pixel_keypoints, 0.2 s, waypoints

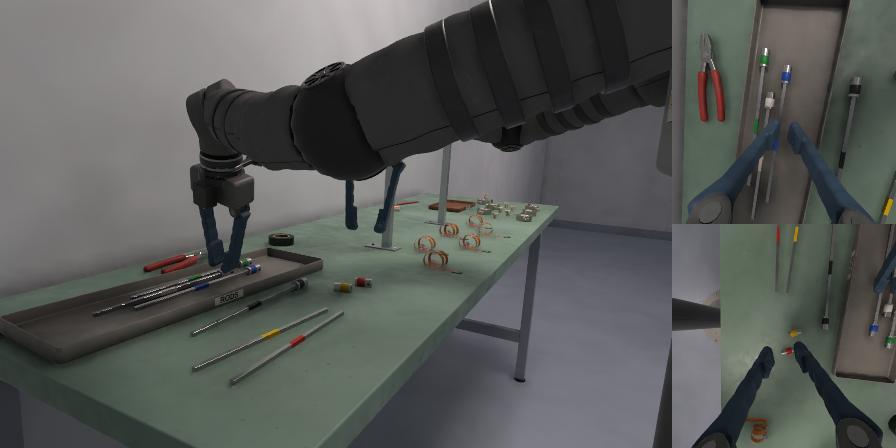R 51 -2 826, -13 99 -2, -95 -12 28, 32. L -189 61 817, -9 88 47, 81 34 -48, 13. Camera 1067, 4 -98 -18

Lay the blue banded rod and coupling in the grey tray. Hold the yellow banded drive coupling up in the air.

R526403492538508513508507484 L398438445409548443393536448
